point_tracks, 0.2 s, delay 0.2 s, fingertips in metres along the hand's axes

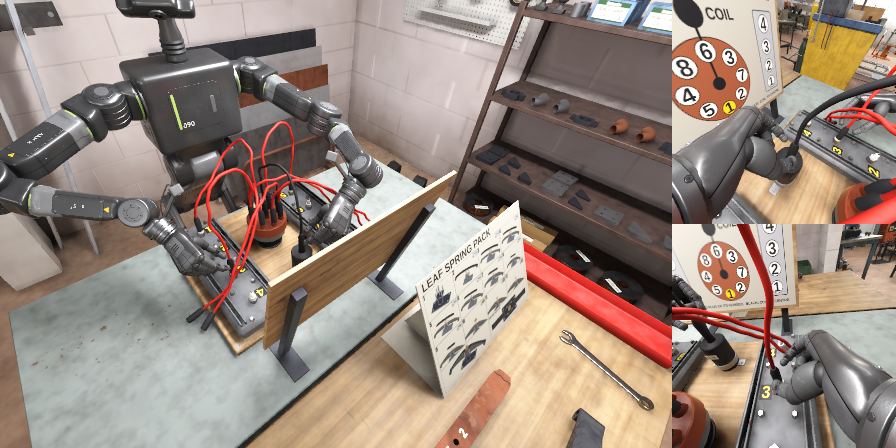R -286 96 813, 59 35 73, 44 62 -65, 13, tips 15 26 124, 16 67 125, 7 42 71, -10 41 62, -21 39 57. L -71 29 823, -73 52 45, -3 -68 74, 15, tips 15 -26 125, 15 -67 126, 6 -45 70, -10 -41 64, -22 -40 56. Base. Camera 764, 5 -73 -68
0: (178.1, 246.4, 0.726)
1: (221.3, 256.1, 0.824)
2: (224.0, 265.2, 0.802)
3 thumb: (0.015, 0.026, 0.124)
4 index: (0.016, 0.067, 0.125)
5 middle: (0.007, 0.042, 0.071)
6 ring: (-0.010, 0.041, 0.062)
7 little: (-0.021, 0.039, 0.057)
10: (341.6, 208.9, 0.770)
11: (307.5, 229.5, 0.836)
12: (307.0, 239.0, 0.810)
13 thumb: (0.015, -0.026, 0.125)
14 index: (0.015, -0.067, 0.126)
15 middle: (0.006, -0.045, 0.070)
16 ring: (-0.010, -0.041, 0.064)
17 little: (-0.022, -0.040, 0.056)
base: (0.000, 0.000, 0.000)

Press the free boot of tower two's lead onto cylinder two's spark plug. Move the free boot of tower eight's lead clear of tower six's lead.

0: (159.4, 246.2, 0.698)
1: (199.7, 264.4, 0.797)
2: (201.1, 274.9, 0.773)
3 thumb: (0.015, 0.024, 0.124)
4 index: (0.015, 0.069, 0.125)
5 middle: (0.007, 0.043, 0.073)
6 ring: (-0.010, 0.041, 0.065)
7 little: (-0.021, 0.039, 0.058)
10: (364.8, 176.7, 0.725)
11: (328.7, 204.1, 0.792)
12: (330.6, 214.2, 0.765)
13 thumb: (0.016, -0.024, 0.125)
14 index: (0.015, -0.069, 0.126)
15 middle: (0.006, -0.045, 0.073)
16 ring: (-0.010, -0.040, 0.066)
17 little: (-0.021, -0.040, 0.059)
